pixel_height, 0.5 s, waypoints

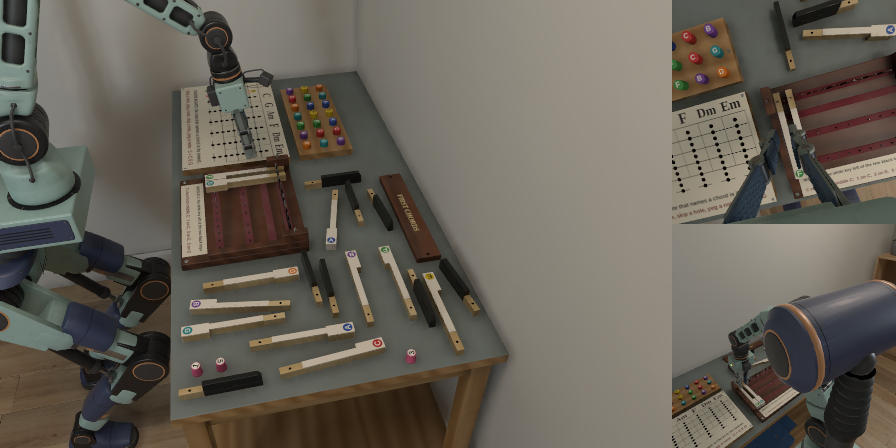R -211 732 1116, 14 99 3, 20 0 -98, 20. Base. Camera 839, -1 66 75, 100 1 0

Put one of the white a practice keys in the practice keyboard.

R248146107500500500500 B499495500
